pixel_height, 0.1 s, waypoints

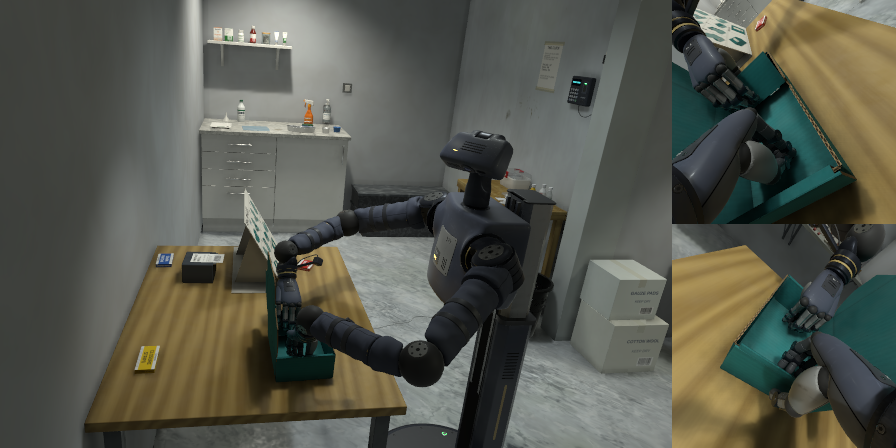R -69 819 1361, 1 100 -5, 21 -5 -98, 32, tips 15 24 124, 21 70 125, 4 71 125, -12 69 122, -28 70 109. L -19 845 1210, -1 100 1, 20 1 -98, 0, tips 12 -43 121, 23 -47 125, 3 -50 124, -13 -51 122, -28 -53 109. Base. Camera 861, 3 34 94, 100 -8 0

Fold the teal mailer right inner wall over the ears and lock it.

R291324037500500500482t501510499i500495499m500498499r500499500l500498500 L306364006500500499501t500500500i501495501m500498502l500500500 B500500500
